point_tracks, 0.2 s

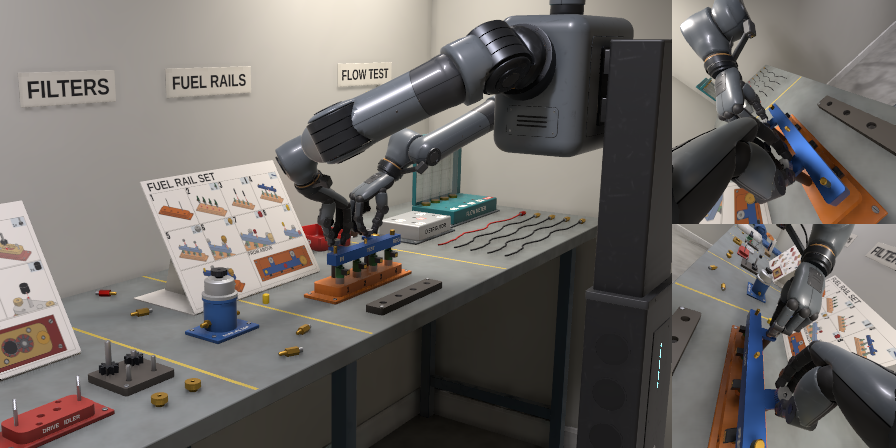R 78 12 1945, 0 98 22, -93 8 -35, 15, tips 11 30 123, 25 60 123, 6 64 124, -14 43 56. L -4 34 1839, -1 98 22, -68 16 -72, 0, tips 18 -37 121, 25 -67 125, 6 -39 113, -14 -42 57. Base. Camera 544, 0 -98 -21
0: (368.4, 178.1, 1.918)
1: (374.6, 227.5, 1.951)
2: (361.1, 228.7, 1.939)
3: (0.011, 0.030, 0.123)
4: (0.025, 0.060, 0.123)
5: (0.006, 0.064, 0.124)
6: (-0.014, 0.043, 0.056)
10: (333.3, 185.5, 1.813)
11: (330.0, 239.1, 1.832)
12: (336.0, 237.6, 1.846)
13: (0.018, -0.037, 0.121)
14: (0.025, -0.067, 0.125)
15: (0.006, -0.039, 0.113)
16: (-0.014, -0.042, 0.057)
base: (0.000, 0.000, 0.000)

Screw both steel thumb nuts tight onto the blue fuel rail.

0: (367.9, 177.6, 1.920)
1: (371.0, 227.3, 1.949)
2: (363.0, 227.9, 1.942)
3: (0.029, 0.076, 0.096)
4: (0.024, 0.042, 0.115)
5: (0.006, 0.040, 0.112)
6: (-0.013, 0.042, 0.056)
10: (333.3, 185.2, 1.818)
11: (330.0, 238.6, 1.837)
12: (336.1, 237.1, 1.852)
13: (0.024, -0.078, 0.097)
14: (0.022, -0.033, 0.110)
15: (0.006, -0.040, 0.117)
16: (-0.013, -0.042, 0.057)
